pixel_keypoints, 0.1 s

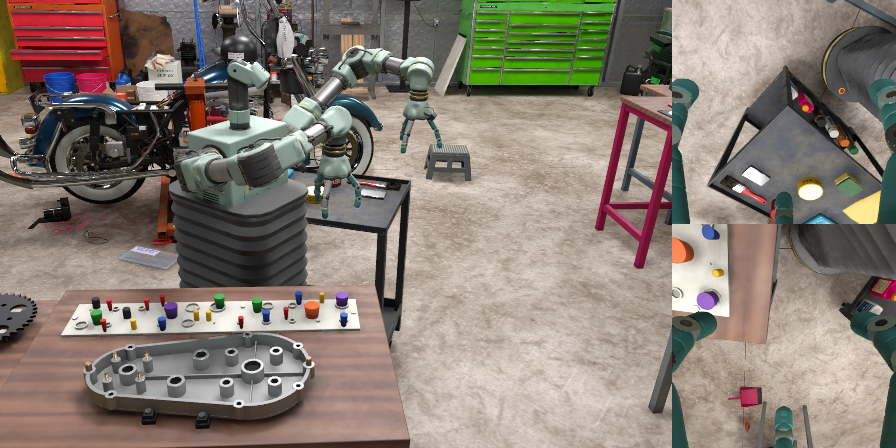R -7 -56 1706, -2 90 43, 32 -40 86, 120, tips 0 -68 147, 59 34 147, -59 34 147. L 267 -272 2027, -2 91 42, -56 34 -75, 142, tips 0 82 147, 71 -41 147, -71 -41 147. Base. Camera 1909, 1 -91 -42

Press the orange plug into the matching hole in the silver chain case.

R492432476488506478494478475t500504500i491495500m509495500 L580326500566387500588370500 B500500500
